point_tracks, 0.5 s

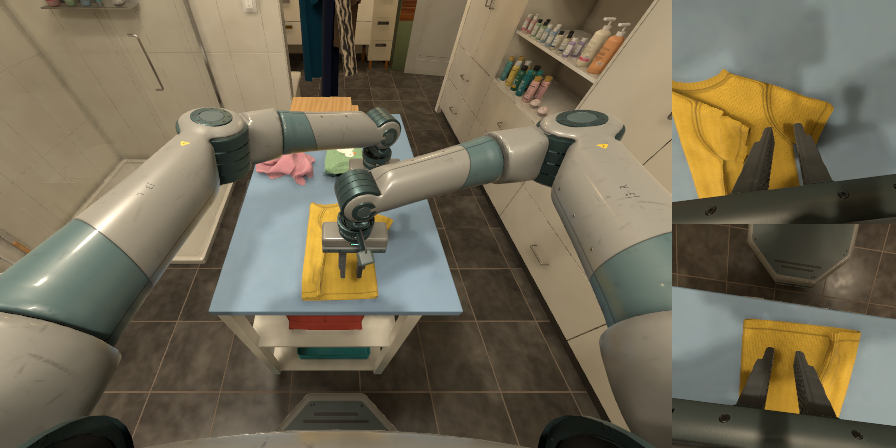R 37 117 633, 0 64 77, -100 0 0, 28. L 98 -44 768, 0 64 77, 100 0 0, 28. Base. Head 0 50. Camera 635, 0 -64 -77
0: (352.6, 242.4, 0.541)
1: (359.7, 270.8, 0.633)
2: (340.1, 270.7, 0.633)
10: (372.3, 176.6, 0.676)
11: (375.9, 208.1, 0.768)
12: (359.7, 208.0, 0.768)
base: (0.000, 0.000, 0.000)
head: (0.000, 0.872)

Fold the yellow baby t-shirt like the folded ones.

0: (376.2, 255.5, 0.579)
1: (379.8, 280.5, 0.671)
2: (361.4, 280.5, 0.671)
10: (392.2, 190.8, 0.713)
11: (393.2, 219.1, 0.805)
12: (377.8, 219.0, 0.805)
head: (-0.002, 0.871)
